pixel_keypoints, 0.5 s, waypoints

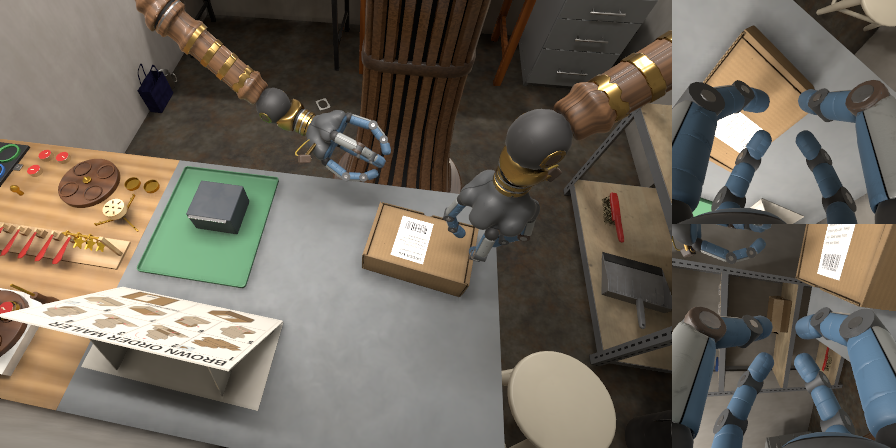R 98 -149 877, 88 47 -3, 9 -9 99, 40, tips 0 -30 179, 29 0 178, 0 30 179, -29 0 179. L 291 25 759, 4 50 86, 94 26 -19, 46, tips 0 33 179, 33 0 179, 0 -33 179, -33 0 179. Base. Camera 862, -4 -50 -86

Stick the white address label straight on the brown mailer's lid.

done
